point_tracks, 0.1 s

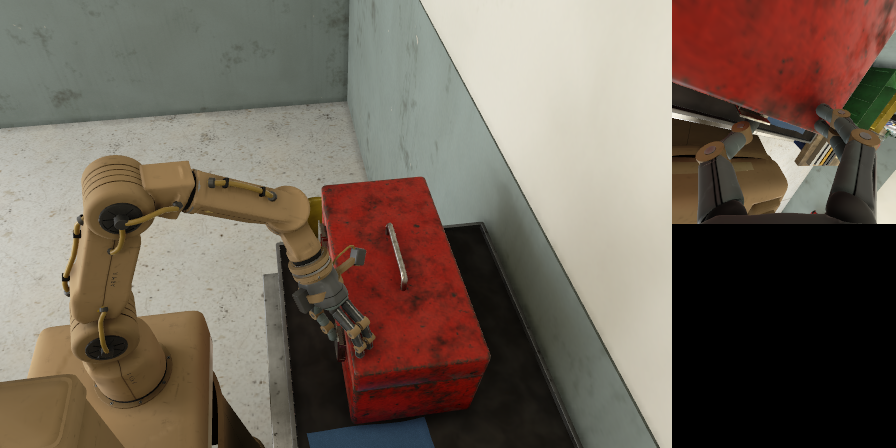R 14 174 819, 36 84 40, 63 10 -77, 57, tips 0 -32 122, 10 38 122, -10 39 123. Camera 886, 0 -68 -74
0: (314.8, 274.3, 0.771)
1: (328.8, 331.8, 0.848)
2: (361.5, 344.9, 0.789)
3: (0.000, -0.032, 0.122)
4: (0.010, 0.038, 0.122)
5: (-0.010, 0.039, 0.123)

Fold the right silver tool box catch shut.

0: (318.8, 277.4, 0.774)
1: (334.4, 335.0, 0.847)
2: (359.9, 346.5, 0.800)
3: (0.000, -0.018, 0.120)
4: (0.010, 0.022, 0.121)
5: (-0.010, 0.022, 0.122)
